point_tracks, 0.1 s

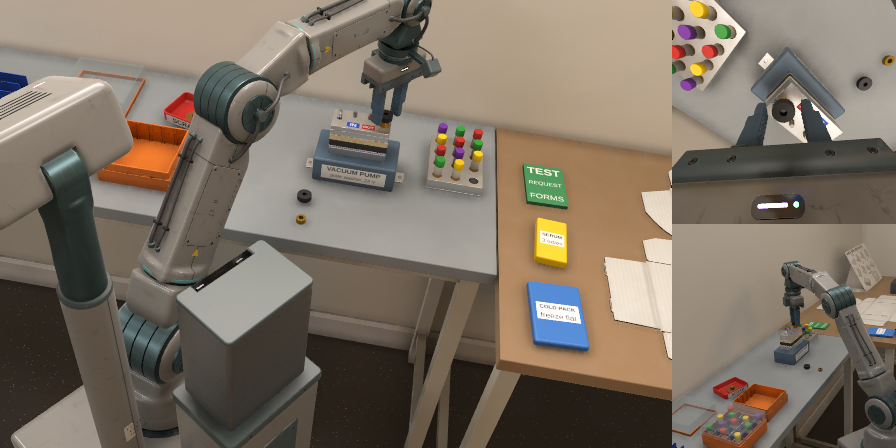R 93 -204 1324, -9 71 70, -76 41 -51, 39. Base. Camera 931, 9 -70 -70
0: (395.1, 54.8, 1.240)
1: (397.0, 106.6, 1.339)
2: (373.9, 117.2, 1.309)
base: (0.000, 0.000, 0.000)

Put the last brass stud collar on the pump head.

0: (396.0, 46.9, 1.228)
1: (397.8, 99.8, 1.327)
2: (374.5, 110.3, 1.297)
